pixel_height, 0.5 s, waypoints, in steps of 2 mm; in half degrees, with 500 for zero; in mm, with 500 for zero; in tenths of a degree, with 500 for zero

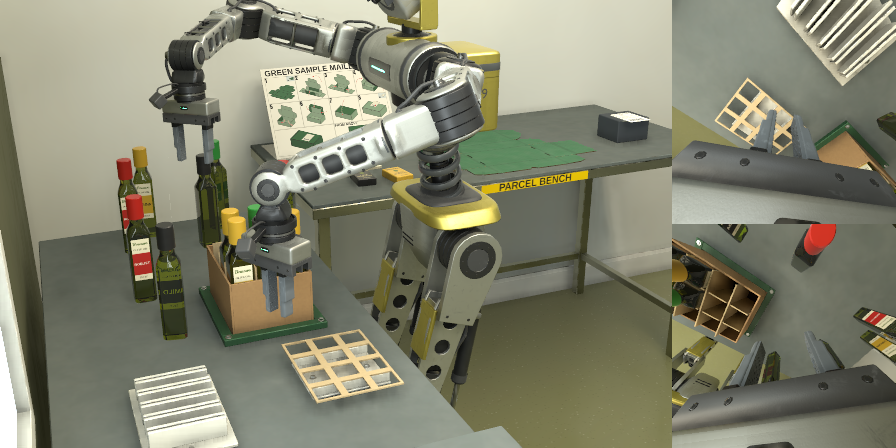R -307 474 1681, 0 100 -1, -91 0 41, 56. L -109 600 1223, 0 100 0, -76 0 65, 22. Base. Camera 1522, -1 35 94, 100 3 0

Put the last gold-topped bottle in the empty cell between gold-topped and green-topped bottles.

R158139521501510500500 L278305461 B500500500
